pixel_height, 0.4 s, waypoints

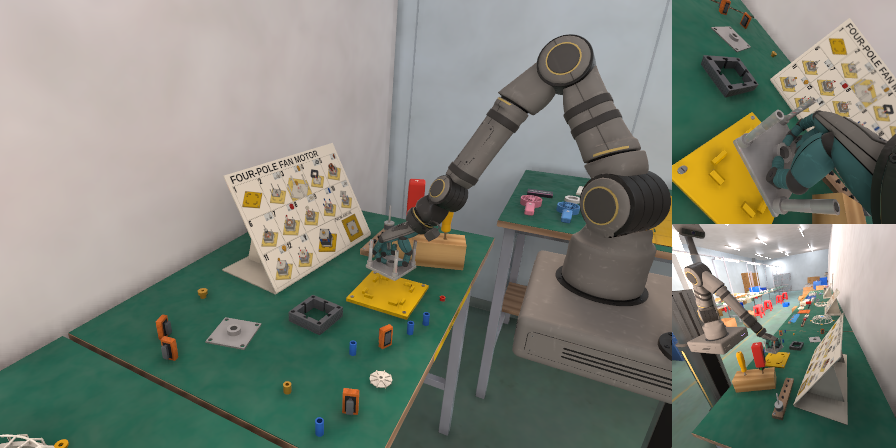R 132 497 904, -1 100 -1, -92 -1 40, 9, tips 15 24 91, 15 54 91, 5 38 52. Base. Camera 577, 0 40 92, 100 -1 0

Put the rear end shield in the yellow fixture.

R390277051499499500491t500519489i503481487m500500500 B500500500
